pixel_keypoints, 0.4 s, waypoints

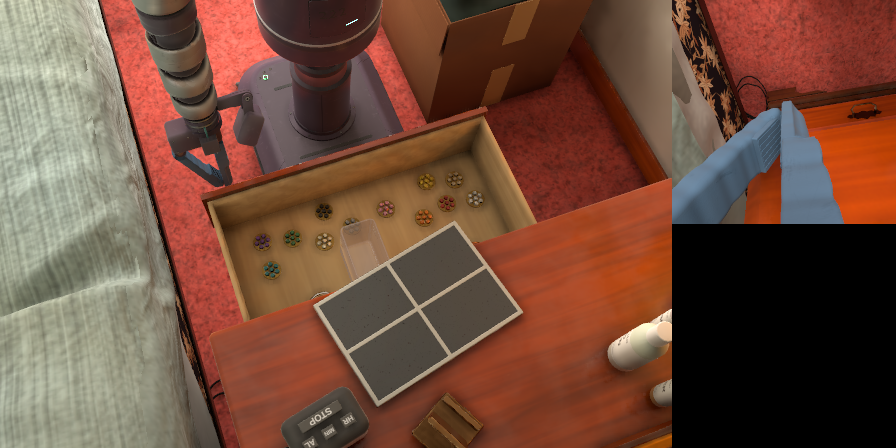R -234 -90 1462, 8 57 82, 95 -30 12, 0. Camera 1364, 0 -38 -92

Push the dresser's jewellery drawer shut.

R374378500380438499393432500
